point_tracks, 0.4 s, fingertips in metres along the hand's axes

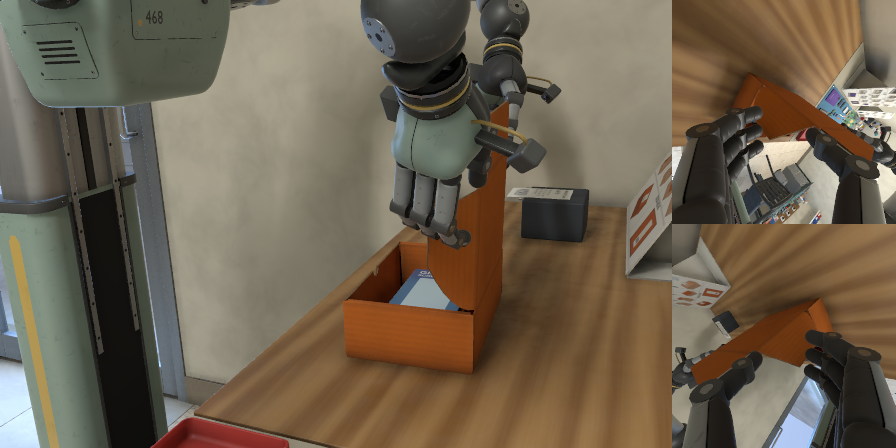R 123 -24 628, 29 55 78, -59 75 -31, 49, tips 0 -34 145, 23 33 147, 0 33 147, -23 31 146. L 236 -114 919, -14 91 -38, 13 -36 -92, 49, tips 0 34 145, 23 -33 146, 0 -33 146, -23 -31 147. Base. Camera 1135, -5 -96 -28
0: (439.2, 115.9, 0.534)
1: (476.1, 173.4, 0.639)
2: (439.5, 224.5, 0.617)
3 thumb: (0.000, -0.034, 0.145)
4 index: (0.023, 0.033, 0.147)
5 middle: (0.000, 0.033, 0.147)
6 ring: (-0.023, 0.031, 0.146)
10: (500.5, 77.2, 0.965)
11: (505.9, 133.3, 0.887)
12: (488.3, 156.1, 0.951)
13 thumb: (0.000, 0.034, 0.145)
14 index: (0.023, -0.033, 0.146)
15 middle: (0.000, -0.033, 0.146)
16 ring: (-0.023, -0.031, 0.147)
base: (0.000, 0.000, 0.000)

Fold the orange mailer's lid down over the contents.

0: (481.2, 162.4, 0.513)
1: (514.9, 190.4, 0.622)
2: (464.8, 238.7, 0.619)
6 ring: (-0.023, 0.033, 0.147)
10: (526.0, 99.0, 0.981)
11: (534.6, 142.6, 0.886)
12: (503.5, 167.4, 0.942)
13 thumb: (0.000, 0.035, 0.145)
14 index: (0.023, -0.032, 0.146)
15 middle: (0.000, -0.033, 0.147)
16 ring: (-0.023, -0.032, 0.147)
